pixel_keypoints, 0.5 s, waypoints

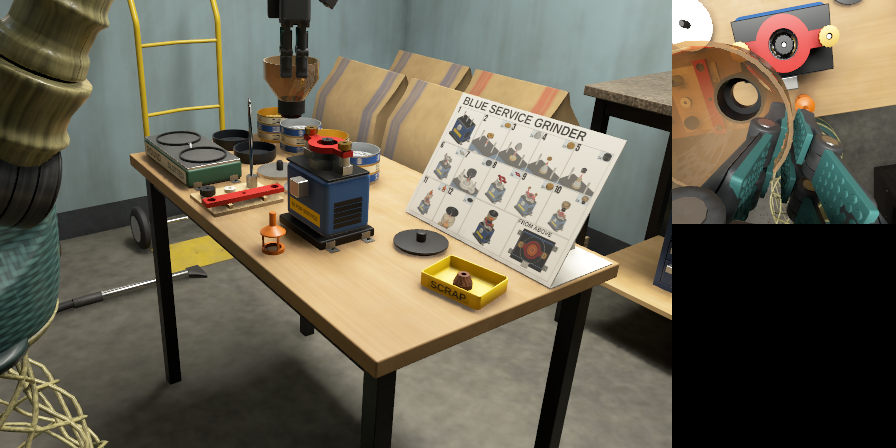R -81 -300 1273, -3 91 41, 14 41 -90, 7. Base. Camera 611, 2 -91 -41

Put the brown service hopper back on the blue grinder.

R508190501504285497509289505 B500500500
